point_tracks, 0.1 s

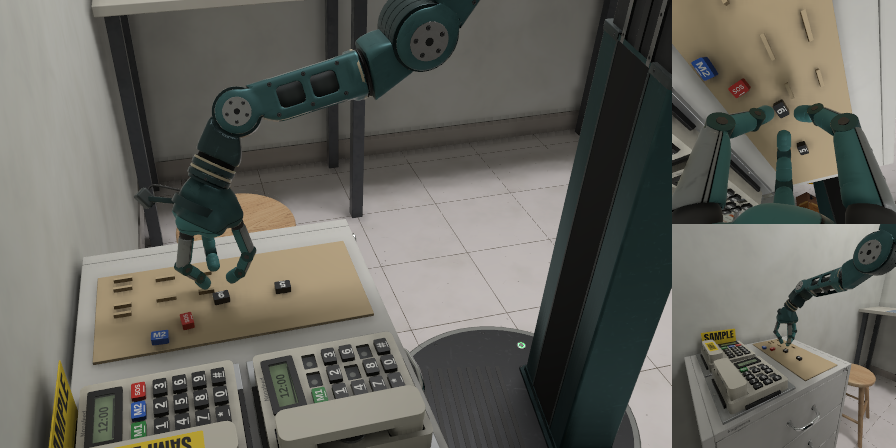R -176 71 997, 1 81 58, 65 -45 62, 28, tips 0 -22 153, 19 11 152, -19 11 152. Base. Camera 696, 0 -81 -58
0: (205.9, 203.3, 0.927)
1: (202.8, 279.0, 0.982)
2: (227.6, 263.0, 1.012)
3: (0.000, -0.022, 0.153)
4: (0.019, 0.011, 0.152)
5: (-0.019, 0.011, 0.152)
base: (0.000, 0.000, 0.000)

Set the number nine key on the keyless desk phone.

0: (207.3, 210.0, 0.937)
1: (204.1, 284.6, 0.992)
2: (228.7, 268.5, 1.021)
3: (0.000, -0.022, 0.152)
5: (-0.020, 0.011, 0.152)
